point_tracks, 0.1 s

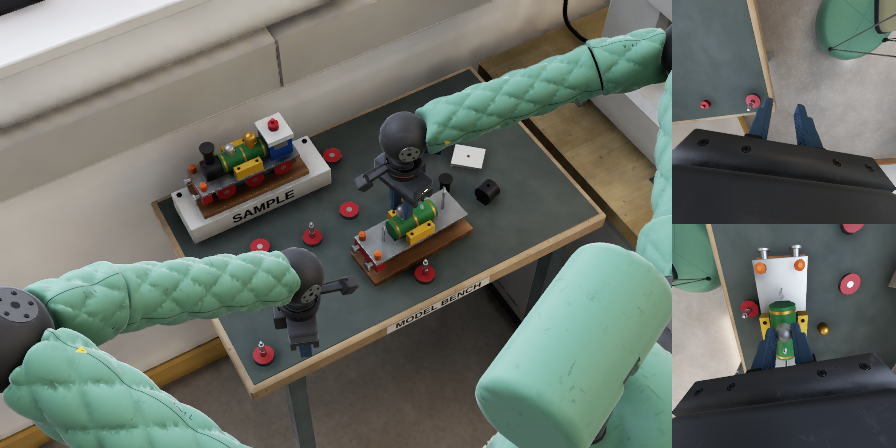R 128 -30 1755, 4 58 81, -67 -59 46, 21. L -54 201 1562, 4 58 81, 12 80 -58, 31. Base. Camera 1552, -4 -59 -81
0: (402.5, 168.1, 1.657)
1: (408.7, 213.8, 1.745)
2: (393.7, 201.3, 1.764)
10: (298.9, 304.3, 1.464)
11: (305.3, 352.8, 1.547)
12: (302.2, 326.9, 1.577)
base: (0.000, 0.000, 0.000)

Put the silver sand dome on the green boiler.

0: (402.0, 169.3, 1.659)
1: (406.8, 213.6, 1.749)
2: (394.7, 203.5, 1.764)
10: (298.8, 304.3, 1.464)
11: (305.2, 352.8, 1.547)
12: (302.1, 326.9, 1.577)
